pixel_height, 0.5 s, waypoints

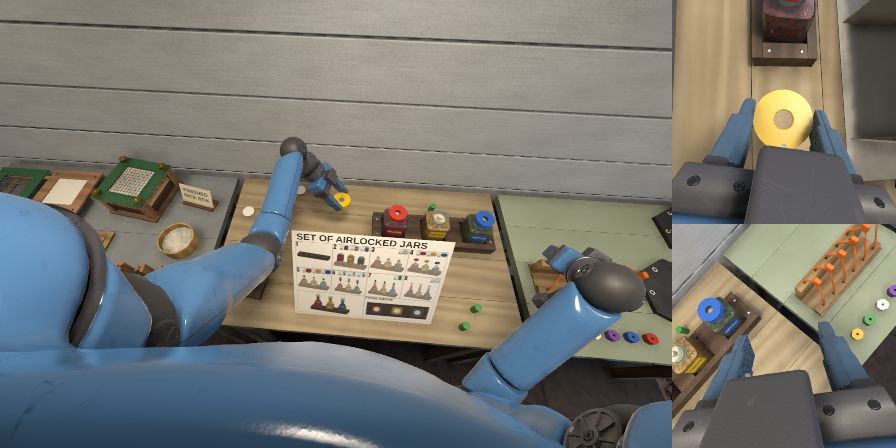R 515 571 235, 46 74 48, 71 1 -70, 68. L 15 726 521, 59 79 -16, -26 0 -96, 57. Base. Camera 887, 0 86 51, 100 0 0

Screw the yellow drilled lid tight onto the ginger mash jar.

R566262317500500500501 L375187210501514502494 B500500500
